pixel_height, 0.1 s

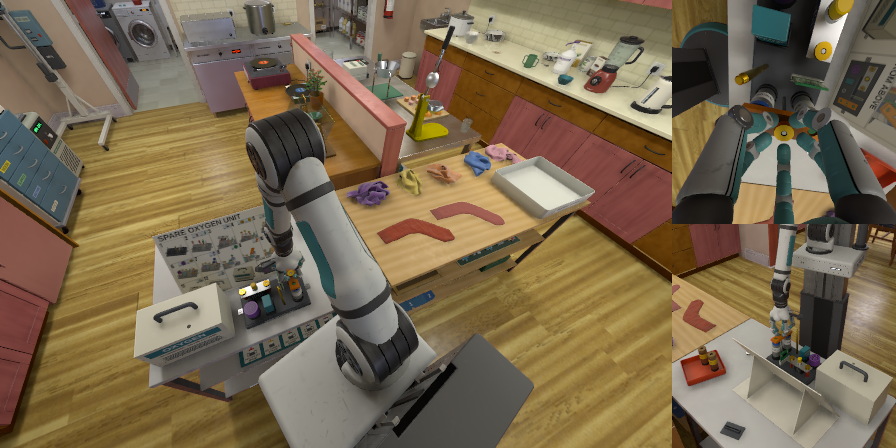R -171 847 464, 0 100 0, 33 0 94, 32, tips 0 -24 146, 22 -7 147, 14 20 147, -14 19 146, -23 -8 147. Base. Camera 1018, 0 77 64, 100 0 0

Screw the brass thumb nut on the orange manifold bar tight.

R290271171500448500499t500500500i500500500m500500500r500500500l500500500
